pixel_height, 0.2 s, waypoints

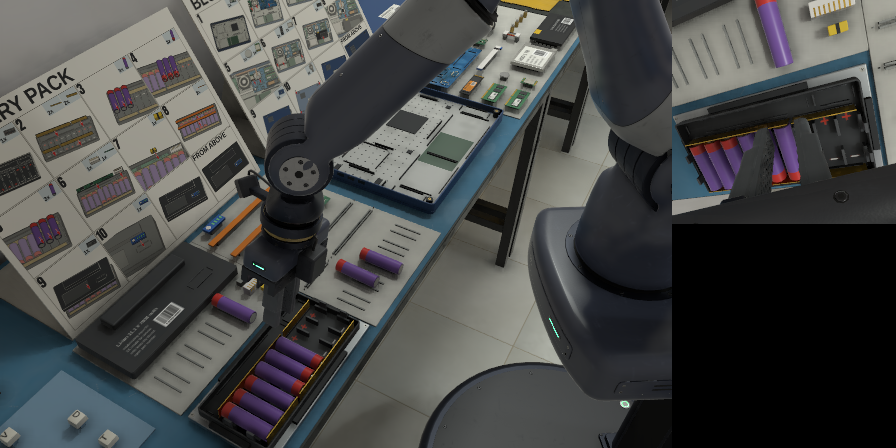R -77 622 522, -16 98 -11, 51 17 84, 21. Camera 687, -1 68 74, 100 1 0

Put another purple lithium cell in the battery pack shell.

R248291065508500488507
